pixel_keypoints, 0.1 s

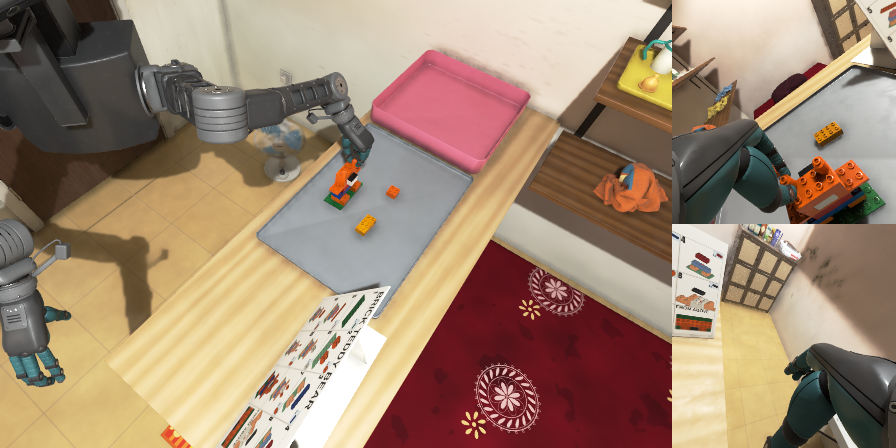R -510 226 742, -5 55 83, 21 82 -53, 96, tips 15 -12 123, 21 106 124, 4 106 125, -13 107 122. L 55 -182 1161, -3 53 85, -82 -49 28, 4, tips 15 -33 124, 16 -57 126, 6 -45 63, -10 -43 56. Base. Camera 1781, 5 -55 -83

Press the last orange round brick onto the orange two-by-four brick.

R187647500 L519362502514405501518408503t501484495i503516494m500500500r500500500 B500500500
